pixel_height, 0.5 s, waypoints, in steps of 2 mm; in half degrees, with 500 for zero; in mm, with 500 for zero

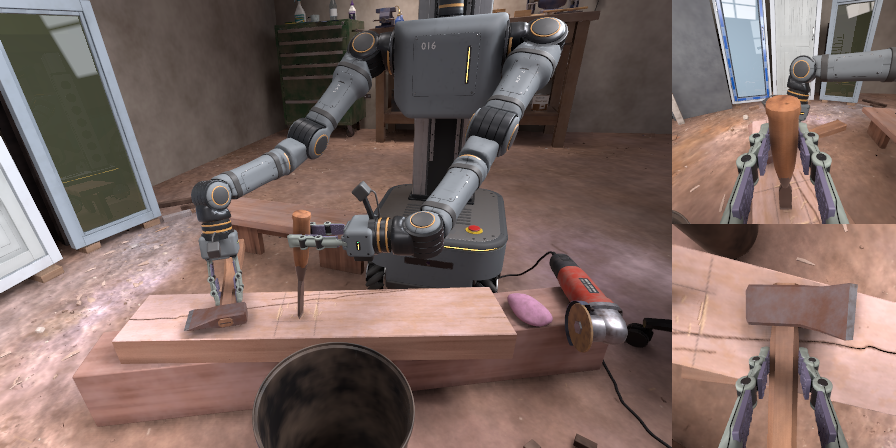R -271 487 675, 5 97 -25, -98 0 -19, 32. L -83 316 621, -96 9 27, 27 -2 96, 31. Camera 741, -2 43 90, 100 5 0

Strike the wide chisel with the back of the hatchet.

R224266164491494518468 L301235212501500500469
